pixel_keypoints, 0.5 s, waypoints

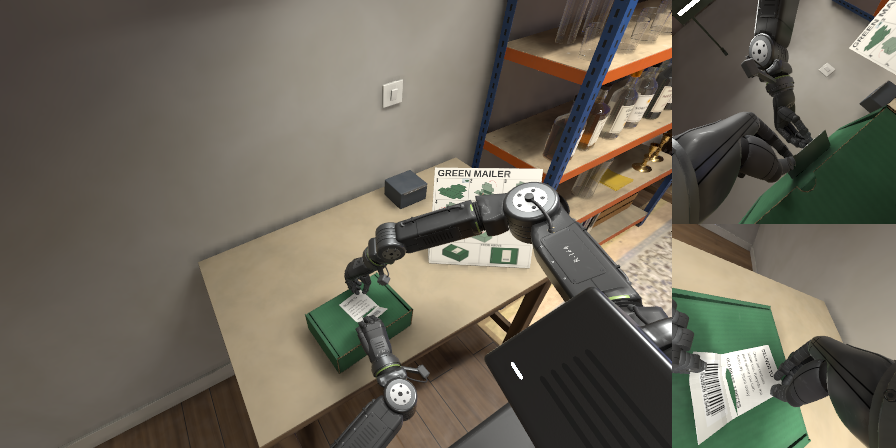R 66 178 957, 21 74 64, -94 -3 34, 5, tips 13 30 105, 18 48 106, 3 48 105, -11 48 103, -23 50 92. L 82 244 889, -22 -11 97, 24 96 16, 0, tips 13 -35 103, 14 -43 104, 6 -38 53, -8 -37 47, -19 -35 43. Base. Camera 1672, -8 -73 -68

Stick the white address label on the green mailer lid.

R514562509524606511518606508t500501499i500500500m500500500r500500500l500500500 L549676501533650501531639501t502492497i502508497m500501500r500500500l500500500 B500500500
